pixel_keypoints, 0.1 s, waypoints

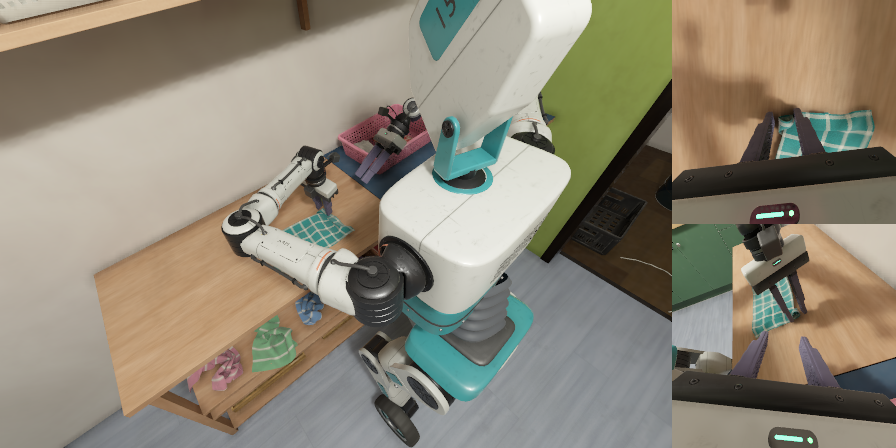R 89 -161 1005, -60 77 22, -25 -44 86, 54. L -42 -55 1058, 11 49 86, 77 50 -39, 35. Base. Camera 773, -9 -66 -75

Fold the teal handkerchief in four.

R548383501 L482445500492480503482471499
